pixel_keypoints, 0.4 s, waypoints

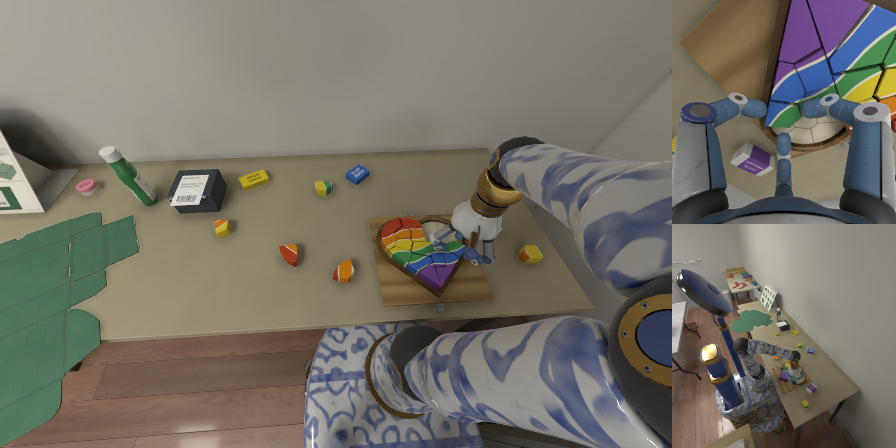R 279 55 576, 1 59 81, -56 -67 49, 43, tips 0 -29 133, 25 14 133, -26 15 133. Base. Camera 535, 0 -59 -81

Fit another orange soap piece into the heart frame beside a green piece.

R617463446609533451585500459t500499500i501501500m500500500 B500500500
